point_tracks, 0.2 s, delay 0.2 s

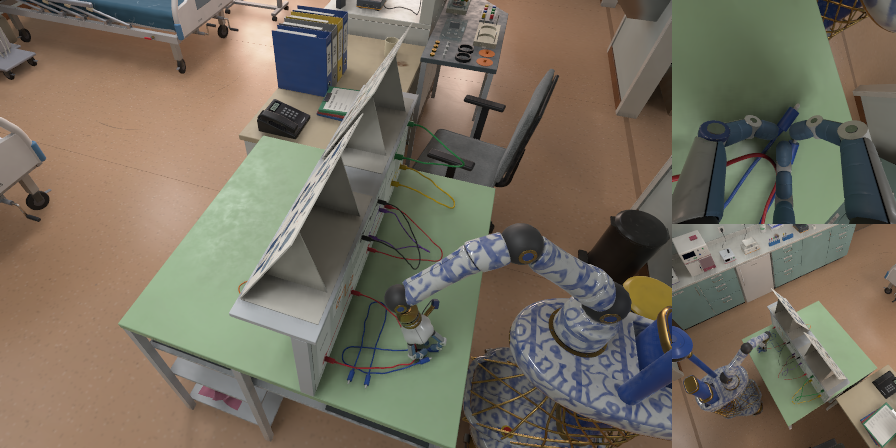R 273 366 1230, 44 68 58, 17 57 -80, 15, tips 0 -16 133, 13 8 133, -14 8 133. Base. Camera 1185, 0 -66 -75
0: (414.3, 325.2, 1.160)
1: (425.7, 342.5, 1.244)
2: (429.9, 352.2, 1.216)
3: (0.000, -0.016, 0.133)
4: (0.013, 0.008, 0.133)
5: (-0.014, 0.008, 0.133)
base: (0.000, 0.000, 0.000)

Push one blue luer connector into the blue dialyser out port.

0: (414.4, 326.1, 1.165)
1: (425.8, 343.5, 1.249)
2: (429.9, 353.0, 1.221)
